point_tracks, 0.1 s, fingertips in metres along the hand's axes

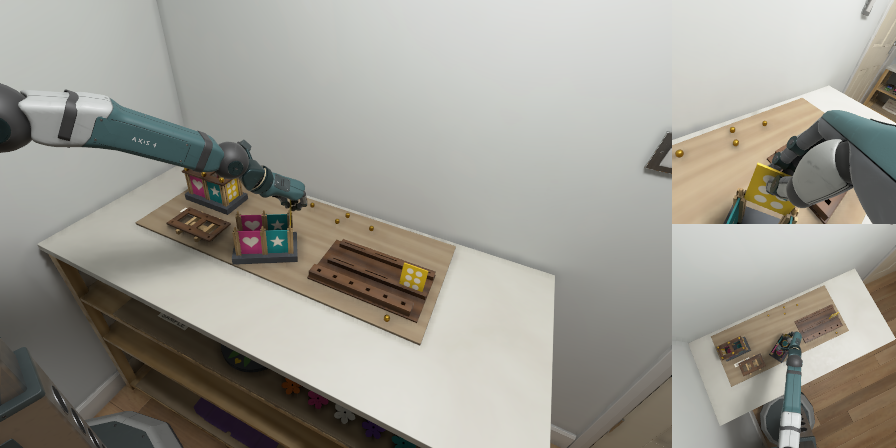R -117 -51 955, -6 42 91, 100 6 4, 0, tips 14 39 124, 24 51 125, 6 53 125. Base. Camera 724, 4 -79 -62
0: (287.2, 178.9, 0.846)
1: (286.1, 203.1, 0.954)
2: (293.8, 203.5, 0.955)
3 thumb: (0.014, 0.039, 0.124)
4 index: (0.024, 0.051, 0.125)
5 middle: (0.006, 0.053, 0.125)
base: (0.000, 0.000, 0.000)

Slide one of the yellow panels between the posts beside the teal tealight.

0: (287.1, 179.9, 0.850)
1: (286.0, 204.3, 0.958)
2: (293.7, 204.7, 0.958)
3 thumb: (0.015, 0.048, 0.121)
4 index: (0.022, 0.045, 0.123)
5 middle: (0.006, 0.049, 0.124)
